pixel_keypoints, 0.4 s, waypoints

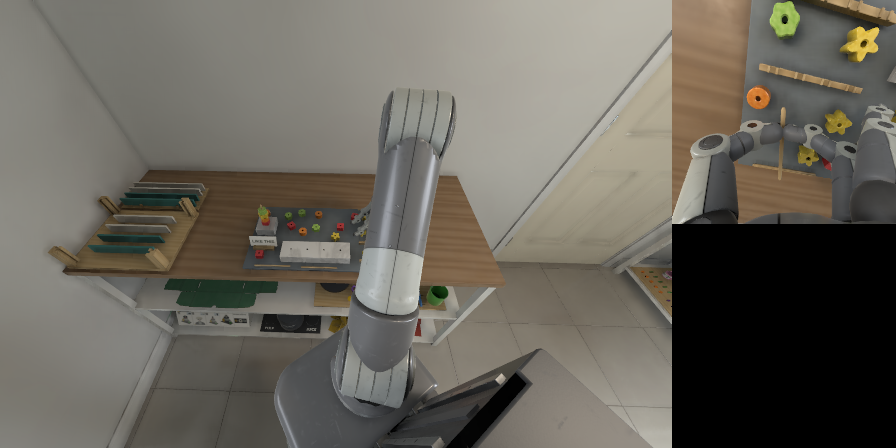R 183 5 978, 0 66 75, -99 11 -9, 0, tips 0 -13 157, 30 112 168, 0 8 160, -30 112 168. Base. Head -33 49. Camera 788, 0 -66 -75

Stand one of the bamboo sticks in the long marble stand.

R552433448551477432545478434t500503499i500500500m500497498r500500500 B500500500 E500500
